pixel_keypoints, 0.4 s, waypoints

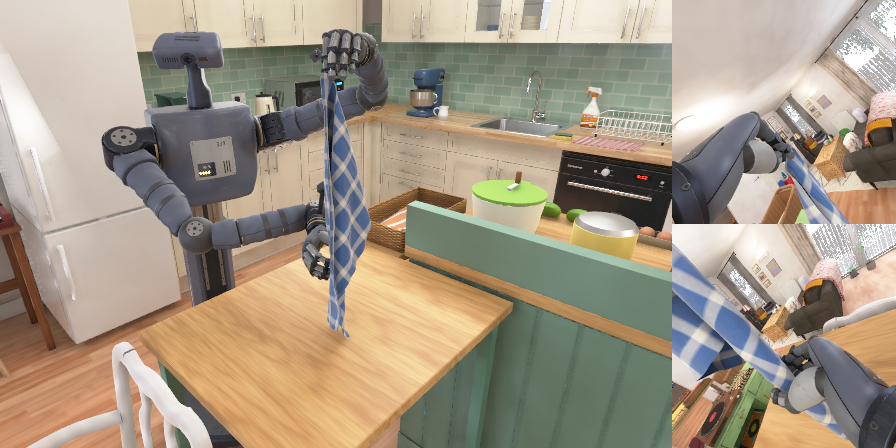R 5 88 1019, 67 50 -55, -72 28 -63, 27, tips 15 24 124, 21 66 125, 4 66 125, -12 66 121, -28 66 109. L -13 -275 836, -16 87 -47, 25 49 83, 0, tips 9 -50 122, 21 -44 123, 4 -56 128, -13 -47 121, -28 -49 109. Base. Camera 679, -2 -92 -40

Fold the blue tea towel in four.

R468516500507552496496559504t500506500i500492500m500492500r500492500l500492500 L502215500t509479489i498511494m500514493r500500500l500499500 B500500500
